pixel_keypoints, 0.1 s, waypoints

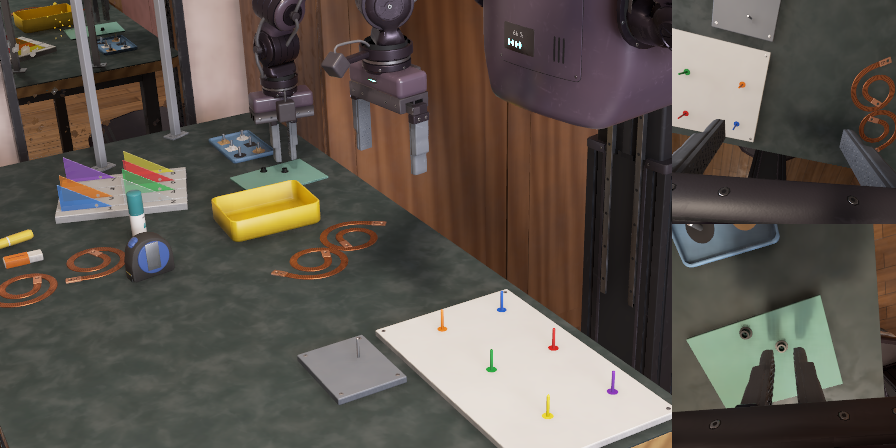R -95 -132 2087, 5 90 43, 95 -17 25, 18. L 74 -97 1508, 6 90 43, -57 -32 76, 110. Base. Camera 811, -6 -90 -43

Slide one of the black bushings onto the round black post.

R444304501 L549263500525372500583410500 B500500500
